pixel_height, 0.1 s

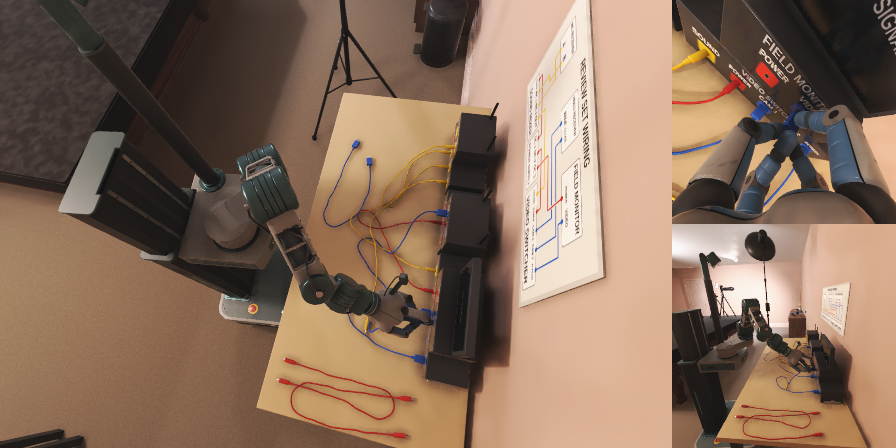R 120 963 105, 71 69 -16, -19 -3 -98, 0, tips 0 -10 157, 32 0 158, 0 7 155, 10 0 140. Base. Camera 1064, -9 92 38, 100 10 0

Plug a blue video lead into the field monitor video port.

R417319102500500500501t500503499i500500500m500488492r497500503 B500500500
